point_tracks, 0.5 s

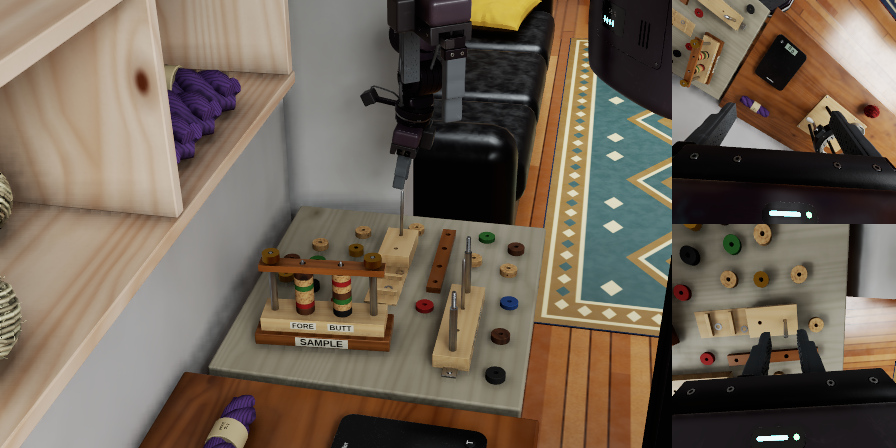R 122 -88 1840, -13 83 54, 25 -50 83, 30. L 106 -150 1097, 4 86 50, 30 47 -83, 110. Base. Camera 1014, -4 -86 -50
0: (411.1, 119.7, 1.775)
1: (397.5, 182.6, 1.819)
2: (402.6, 170.5, 1.860)
10: (430.1, -16.2, 1.037)
11: (452.6, 110.9, 1.043)
12: (408.0, 69.6, 1.151)
base: (0.000, 0.000, 0.000)

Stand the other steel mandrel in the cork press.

0: (411.8, 139.6, 1.794)
1: (398.2, 201.3, 1.838)
2: (403.3, 189.0, 1.879)
10: (430.6, -16.5, 1.037)
11: (452.9, 110.6, 1.044)
12: (408.2, 69.2, 1.151)
